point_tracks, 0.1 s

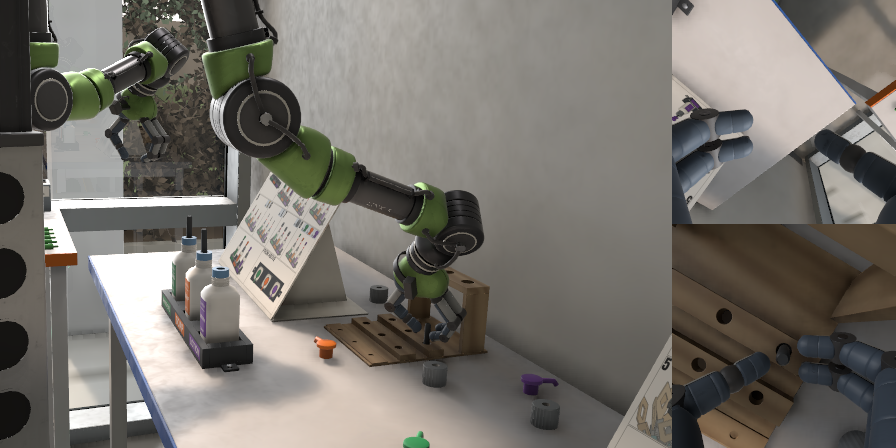R 151 182 1289, 15 86 48, 85 14 -51, 20, tips 0 -19 130, 12 18 131, -12 18 131. L -416 -131 1624, -5 98 20, -90 -13 41, 45, tips 0 32 130, 12 -31 131, -12 -31 131. Base. Camera 464, 5 -98 -20
0: (419.2, 272.5, 1.231)
1: (415.4, 330.3, 1.299)
2: (437.5, 335.4, 1.279)
3: (0.000, -0.019, 0.130)
4: (0.012, 0.018, 0.131)
5: (-0.012, 0.018, 0.131)
10: (135.5, 101.9, 1.600)
11: (123.2, 158.6, 1.637)
12: (148.1, 161.6, 1.610)
13: (0.000, 0.032, 0.130)
14: (0.012, -0.031, 0.131)
15: (-0.012, -0.031, 0.131)
base: (0.000, 0.000, 0.000)

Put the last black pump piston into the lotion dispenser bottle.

0: (419.0, 275.5, 1.232)
1: (417.7, 333.6, 1.298)
2: (434.7, 337.5, 1.282)
3: (0.000, -0.015, 0.130)
4: (0.012, 0.014, 0.131)
5: (-0.012, 0.014, 0.131)
10: (135.3, 101.9, 1.600)
11: (123.1, 158.6, 1.637)
12: (148.0, 161.6, 1.610)
13: (0.000, 0.032, 0.129)
14: (0.012, -0.031, 0.130)
15: (-0.012, -0.031, 0.130)
